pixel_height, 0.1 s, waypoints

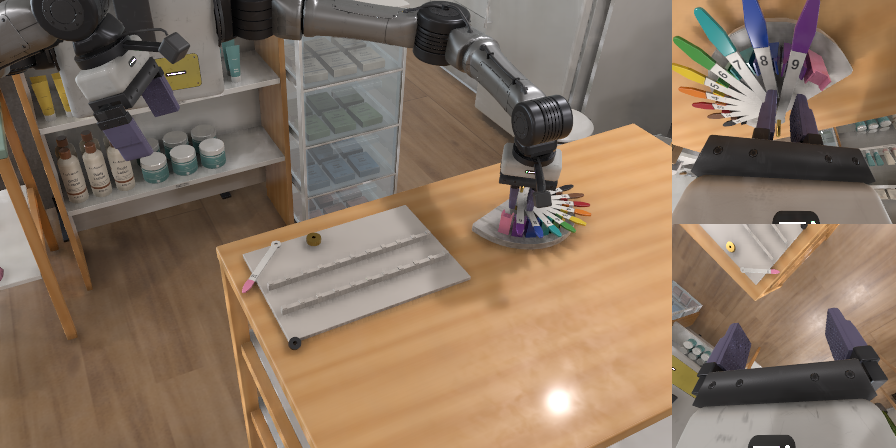R -242 432 725, 34 94 -2, -14 3 -99, 94. L 332 702 924, 2 99 12, -97 0 23, 20. Base. Camera 768, 0 64 77, 100 0 0

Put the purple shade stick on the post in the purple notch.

R149125335 L522186093499500499504 B500499500
